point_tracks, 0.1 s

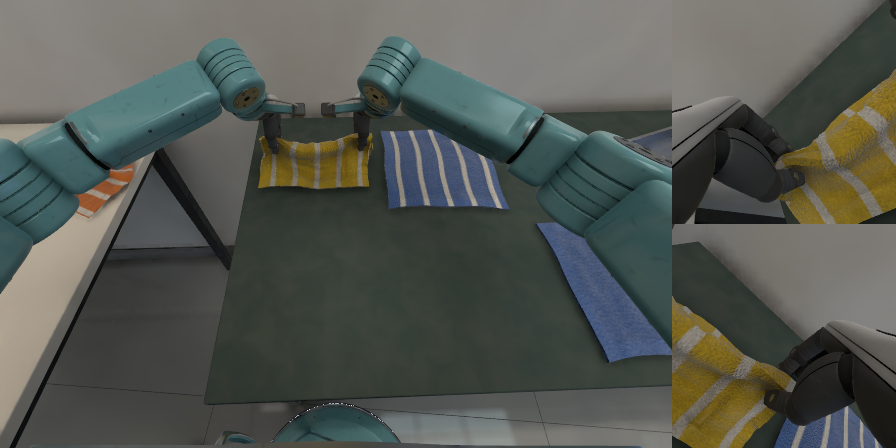R 54 -174 603, 0 58 82, -3 -82 58, 3, tips 17 37 123, 21 54 125, 5 56 124. L -129 -170 600, 0 58 81, 4 81 -58, 2, tips 16 -34 124, 20 -53 126, 4 -50 125. Base. Head 0 55. Camera 468, 0 -57 -82
0: (365.5, 86.5, 0.505)
1: (360.9, 144.8, 0.596)
2: (360.1, 137.7, 0.610)
3: (0.017, 0.037, 0.123)
4: (0.021, 0.054, 0.125)
5: (0.005, 0.056, 0.124)
10: (262.6, 88.1, 0.502)
11: (273.7, 146.4, 0.593)
12: (274.7, 139.5, 0.606)
13: (0.016, -0.034, 0.124)
14: (0.020, -0.053, 0.126)
15: (0.004, -0.050, 0.125)
base: (0.000, 0.000, 0.000)
head: (0.001, 0.958)

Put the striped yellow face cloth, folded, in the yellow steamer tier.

0: (366.8, 71.1, 0.483)
1: (361.9, 133.6, 0.575)
2: (361.1, 127.5, 0.587)
3: (0.017, 0.051, 0.118)
4: (0.020, 0.044, 0.121)
5: (0.004, 0.053, 0.122)
10: (259.2, 72.0, 0.479)
11: (271.3, 135.0, 0.571)
12: (272.2, 128.8, 0.583)
13: (0.017, -0.053, 0.118)
14: (0.020, -0.039, 0.121)
15: (0.005, -0.043, 0.122)
